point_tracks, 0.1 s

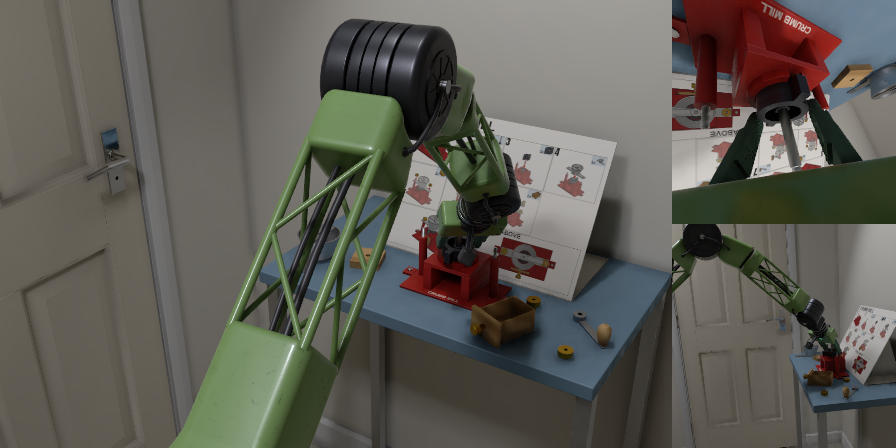R 228 34 1551, -7 39 92, -100 2 -9, 59. Base. Camera 832, -3 -89 -45
0: (471.5, 215.8, 1.441)
1: (477.8, 241.1, 1.555)
2: (436.3, 241.9, 1.548)
base: (0.000, 0.000, 0.000)

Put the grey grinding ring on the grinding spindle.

0: (471.6, 215.3, 1.440)
1: (475.9, 241.3, 1.553)
2: (439.1, 242.1, 1.547)
